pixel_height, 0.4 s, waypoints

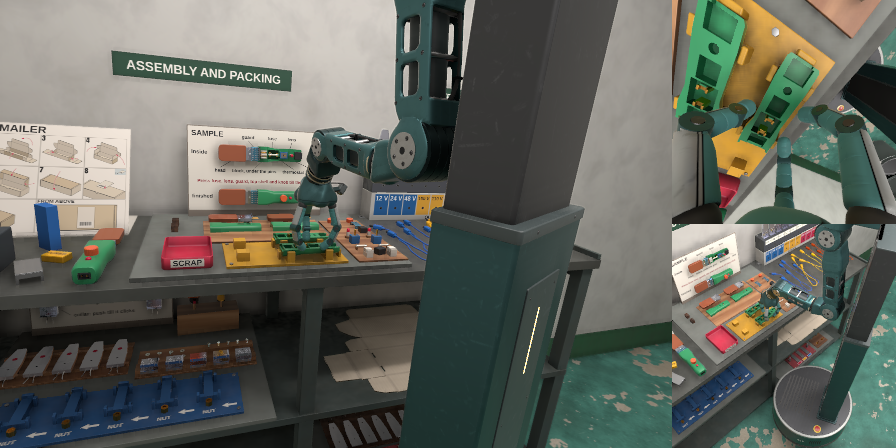R -34 296 892, -2 100 -1, 33 0 -94, 52, tips 0 -46 152, 24 14 152, -26 15 153. Base. Camera 357, 2 27 96, 100 -8 0

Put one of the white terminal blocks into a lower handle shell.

R311237071500500500499t500500501i500501500m500500500 B500500500
